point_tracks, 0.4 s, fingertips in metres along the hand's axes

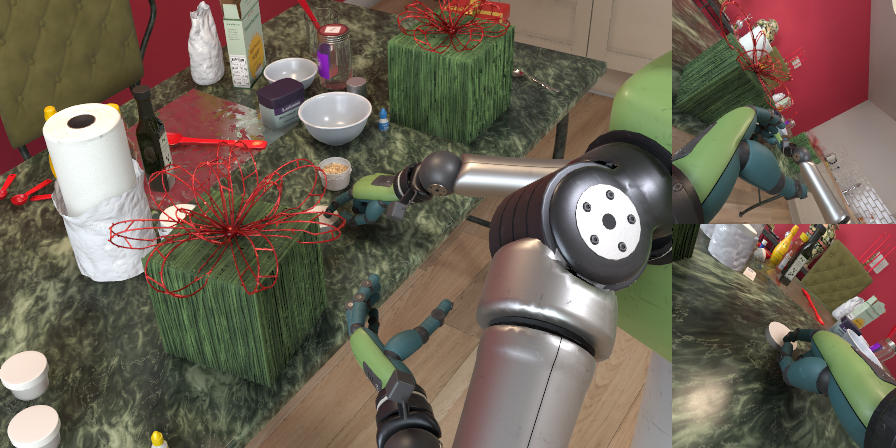R 46 8 1536, -16 68 71, -81 -50 30, 0, tips 33 78 95, 29 112 121, 6 40 64, -10 37 59, -22 37 55. L 89 91 1078, 49 -67 55, 86 26 -45, 86, tips 15 4 125, 21 -97 125, 4 -97 125, -12 -98 122, -27 -94 107. Camera 932, -6 -80 -60
0: (373.6, 178.9, 1.450)
1: (365.4, 230.1, 1.533)
2: (356.3, 224.4, 1.539)
3 thumb: (0.033, 0.078, 0.095)
4 index: (0.029, 0.112, 0.121)
5 middle: (0.006, 0.040, 0.064)
6 ring: (-0.010, 0.037, 0.059)
7 little: (-0.022, 0.037, 0.055)
10: (360.5, 369.1, 1.012)
11: (444.5, 308.7, 1.054)
12: (369.2, 283.6, 1.102)
13 thumb: (0.015, 0.004, 0.125)
14 index: (0.021, -0.097, 0.125)
15 middle: (0.004, -0.097, 0.125)
16 ring: (-0.012, -0.098, 0.122)
17 little: (-0.027, -0.094, 0.107)

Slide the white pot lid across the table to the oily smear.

0: (401.9, 184.9, 1.434)
1: (392.6, 236.5, 1.516)
2: (383.2, 230.8, 1.522)
4 index: (0.028, 0.106, 0.123)
5 middle: (0.005, 0.040, 0.063)
7 little: (-0.022, 0.038, 0.055)
10: (360.6, 369.1, 1.012)
11: (444.6, 308.7, 1.054)
12: (369.1, 283.5, 1.102)
15 middle: (0.004, -0.098, 0.125)
17 little: (-0.028, -0.098, 0.105)
